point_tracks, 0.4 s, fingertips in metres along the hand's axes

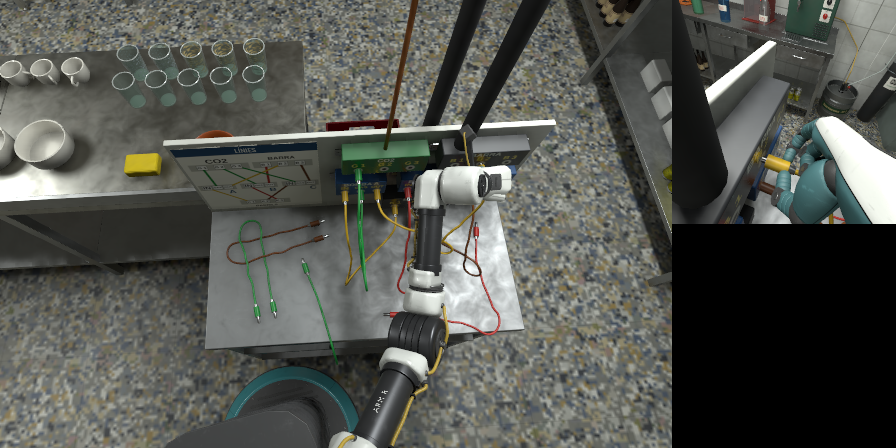R 343 -113 979, -2 -10 100, 100 -6 2, 1, tips 18 37 105, 19 62 108, 6 45 62, -10 43 56, -22 42 51. Base. Camera 2003, -1 -36 -93
0: (500.5, 174.4, 0.859)
1: (474.8, 175.7, 0.978)
2: (483.4, 175.2, 0.979)
3 thumb: (0.018, 0.037, 0.105)
4 index: (0.019, 0.062, 0.108)
5 middle: (0.006, 0.045, 0.062)
6 ring: (-0.010, 0.043, 0.056)
7 little: (-0.022, 0.042, 0.051)
base: (0.000, 0.000, 0.000)

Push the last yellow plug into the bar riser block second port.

0: (496.8, 166.9, 0.862)
1: (472.6, 168.8, 0.981)
2: (481.0, 168.6, 0.981)
3 thumb: (0.022, 0.057, 0.092)
4 index: (0.023, 0.040, 0.094)
7 little: (-0.022, 0.042, 0.050)
base: (0.000, 0.000, -0.001)
